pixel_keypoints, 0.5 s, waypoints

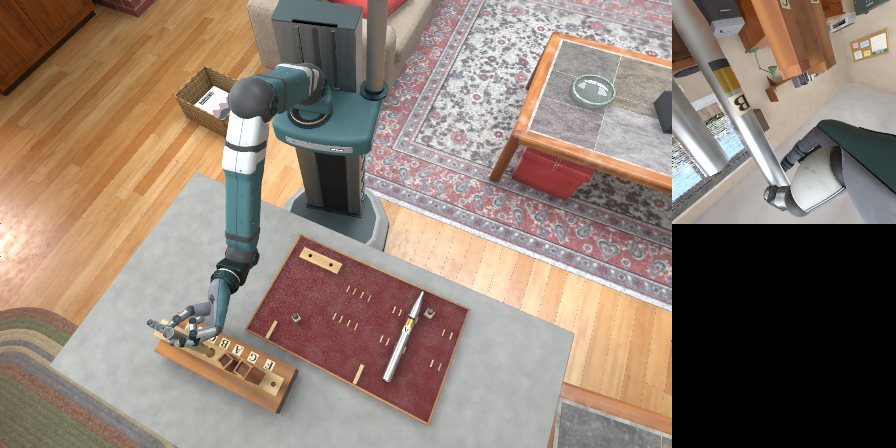R -323 219 808, -77 26 -58, 56 71 -43, 8, tips 16 31 124, 16 63 126, 7 45 63. Base. Camera 1154, -5 -45 -89

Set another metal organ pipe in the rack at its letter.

R394628506338656504341668509t500510497i501489497m500500500 B500500500
